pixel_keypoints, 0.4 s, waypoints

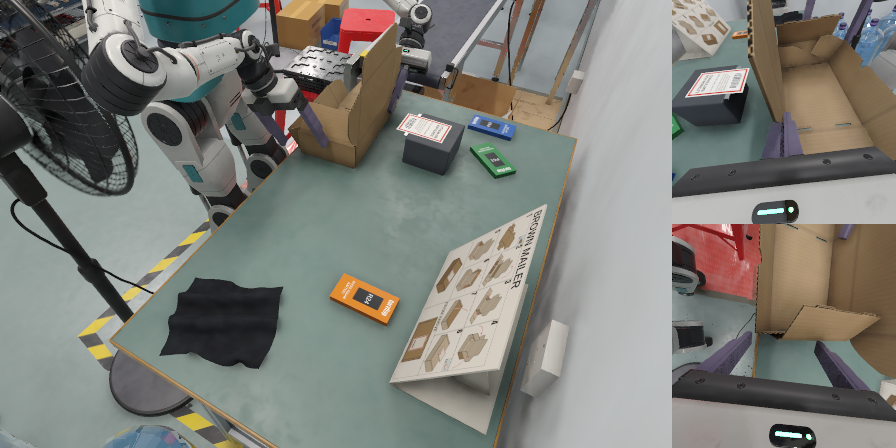R -82 -203 993, 41 54 73, 82 14 -56, 117. L 142 -315 1107, -34 94 -5, -91 -31 27, 2. Base. Camera 1390, 0 -66 -75

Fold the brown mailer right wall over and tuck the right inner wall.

R444306514455366497481372511 L565267503548327503553329505 B500500500
